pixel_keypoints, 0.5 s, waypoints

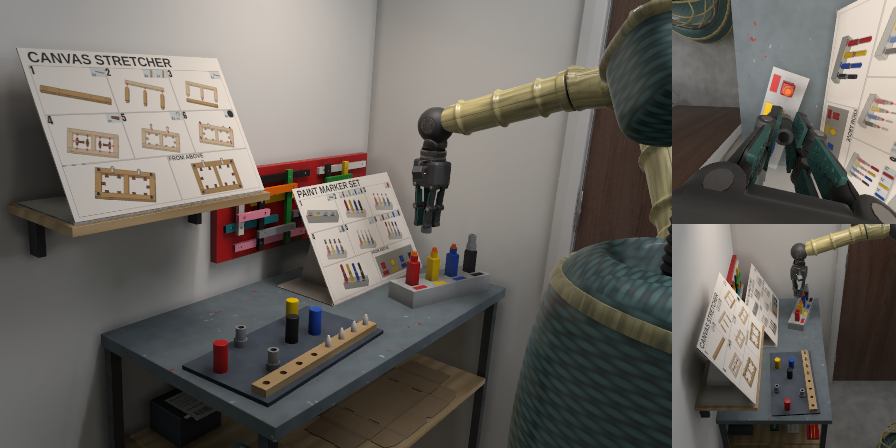R 227 -12 1529, -5 97 25, -61 -23 76, 17. Base. Camera 1368, 5 -97 -25

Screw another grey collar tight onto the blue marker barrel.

R621424530620494536612492523 B500500500
